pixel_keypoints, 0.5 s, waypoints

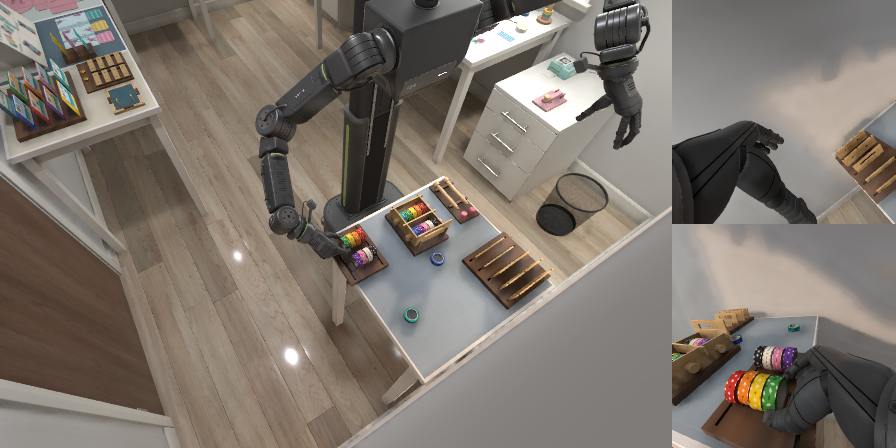R 23 61 1084, 64 5 76, 50 73 -47, 24, tips 13 14 104, 13 63 105, 5 38 53, -9 36 47, -18 35 43. L 579 -206 790, -1 54 84, -53 -72 45, 81, tips 13 10 103, 18 -89 104, 3 -90 105, -11 -90 102, -24 -88 86. Base. Camera 986, 1 -54 -84

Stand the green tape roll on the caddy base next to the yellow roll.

R482521474504514481513534476t500495500i500505500m500500501r500500500l500500500 L799289500741340500780381500 B500500500
